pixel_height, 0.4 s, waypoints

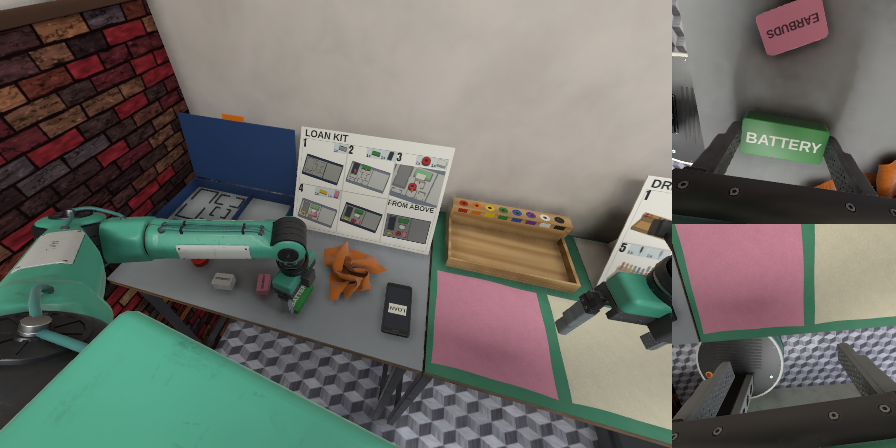R 411 424 174, 0 100 1, 98 0 -19, 110. L -94 636 362, 0 100 -1, 42 1 91, 84. Base. Head 24 46. Camera 657, 0 73 69, 100 0 0

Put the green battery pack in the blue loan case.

R607332233 L297288040500500500490 B500500500
